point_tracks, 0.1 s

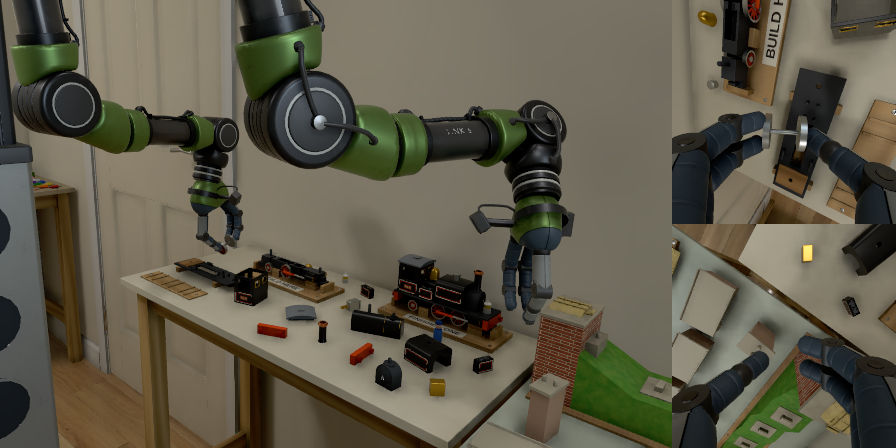R 257 111 738, -4 97 25, 1 -25 97, 25, tips 0 -22 145, 12 20 147, -12 20 147. L -250 34 1217, 19 83 52, -53 53 -66, 31, tips 0 25 145, 12 -24 146, -12 -23 146. Base. Camera 452, 4 -97 -25
0: (535.5, 219.3, 0.708)
1: (529.3, 311.3, 0.716)
2: (518.4, 298.2, 0.760)
3: (0.000, -0.022, 0.145)
4: (0.012, 0.020, 0.147)
5: (-0.012, 0.020, 0.147)
10: (207.0, 191.9, 1.155)
11: (215.8, 244.5, 1.200)
12: (231.2, 231.9, 1.234)
13: (0.000, 0.025, 0.145)
14: (0.012, -0.024, 0.146)
15: (-0.012, -0.023, 0.146)
base: (0.000, 0.000, 0.000)

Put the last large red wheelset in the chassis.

0: (535.5, 219.3, 0.708)
1: (529.3, 311.4, 0.716)
2: (518.4, 298.2, 0.760)
4: (0.012, 0.021, 0.147)
5: (-0.012, 0.021, 0.147)
10: (214.7, 191.5, 1.161)
11: (226.8, 242.5, 1.207)
12: (240.8, 234.8, 1.223)
13: (0.000, 0.015, 0.142)
14: (0.012, -0.016, 0.144)
15: (-0.012, -0.016, 0.144)
